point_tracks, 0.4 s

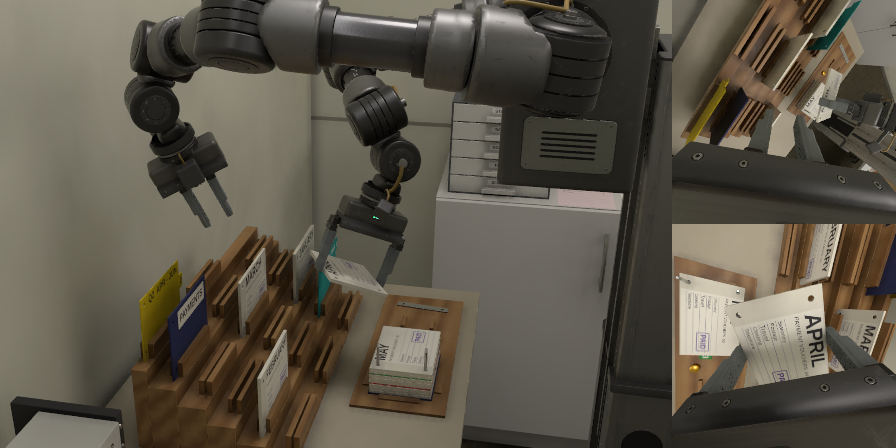R 25 81 1464, -35 92 19, -90 -27 -33, 104. L -191 -17 1362, 37 76 53, 89 -46 3, 28. Base. Camera 830, 0 -92 -38
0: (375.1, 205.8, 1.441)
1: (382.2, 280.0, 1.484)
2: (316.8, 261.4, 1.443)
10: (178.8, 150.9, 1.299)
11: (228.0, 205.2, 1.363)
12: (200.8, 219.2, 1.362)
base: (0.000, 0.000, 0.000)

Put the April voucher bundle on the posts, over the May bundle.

0: (390.5, 225.2, 1.434)
1: (406.9, 296.4, 1.477)
2: (341.1, 284.5, 1.463)
10: (175.6, 151.3, 1.287)
11: (212.8, 218.3, 1.338)
12: (182.9, 224.4, 1.342)
base: (0.000, 0.000, -0.001)
